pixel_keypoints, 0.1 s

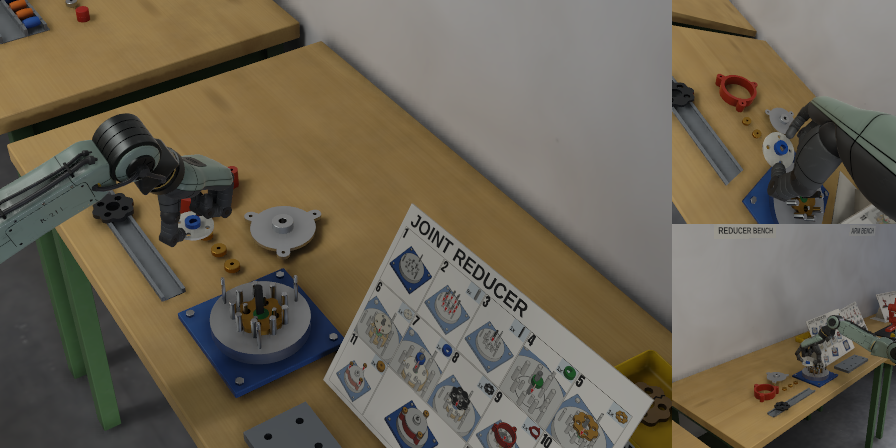R -210 4 1546, -1 75 66, 61 -52 60, 32, tips 21 22 133, 21 90 135, 8 54 76, -14 52 68. Base. Camera 1975, 0 -76 -66

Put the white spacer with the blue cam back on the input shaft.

R384435479381540482397520477t501504499i500495499m500499501r500500500
